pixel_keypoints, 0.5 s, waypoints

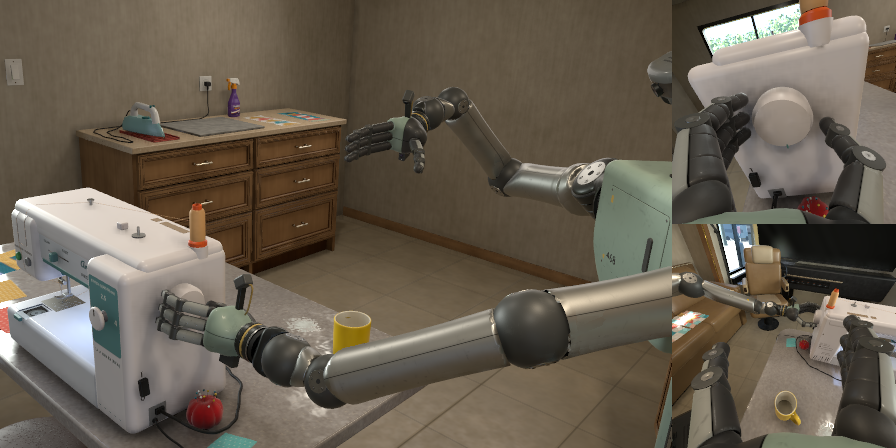R 97 -134 1291, -47 49 -73, -88 -31 35, 126, tips 0 -75 145, 23 74 147, 0 74 147, -23 74 147. L -246 142 1091, -75 -24 61, 62 6 78, 82, tips 0 52 145, 23 -48 147, 0 -48 147, -23 -48 147. Camera 719, 5 -95 -32

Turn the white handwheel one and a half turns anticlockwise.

R570363500581413500515384500 L400660501373622497332625506t500493500i500509500m500506499r500509500
